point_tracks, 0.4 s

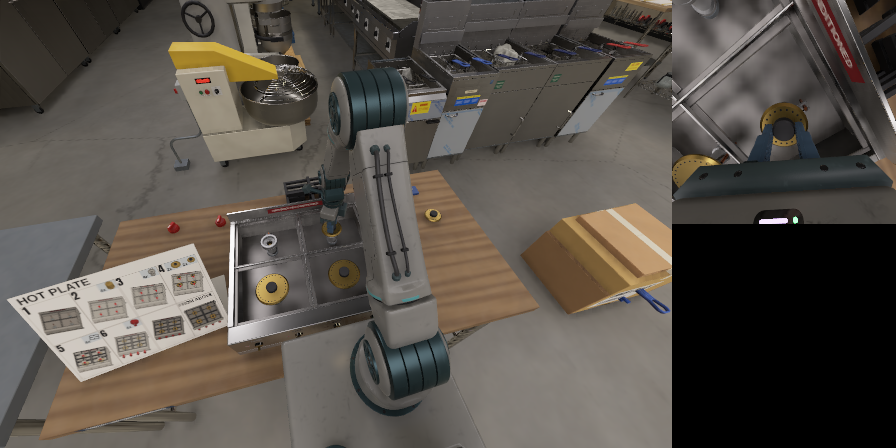R -14 5 881, -2 62 78, 29 -75 60, 31. Base. Head -14 52. Camera 848, 0 -62 -78
0: (331.5, 200.6, 0.788)
1: (328.9, 229.9, 0.866)
2: (333.2, 219.0, 0.897)
base: (0.000, 0.000, 0.000)
head: (-0.244, 0.902)

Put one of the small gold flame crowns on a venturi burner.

0: (331.5, 200.8, 0.788)
1: (327.8, 232.8, 0.860)
2: (334.1, 216.8, 0.905)
head: (-0.246, 0.902)
